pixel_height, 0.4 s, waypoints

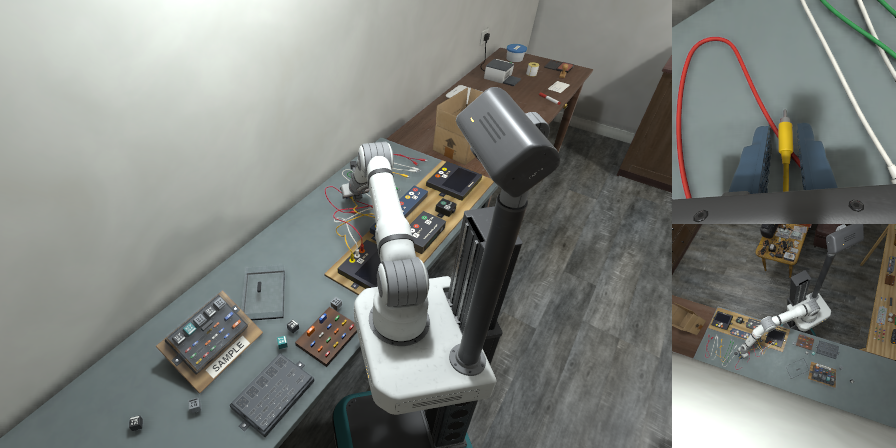R 14 1260 1532, -19 80 57, 95 0 32, 20. Base. Camera 1279, -3 68 73, 100 4 0

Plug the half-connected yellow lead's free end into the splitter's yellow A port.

R350194019500500500480 B500500500
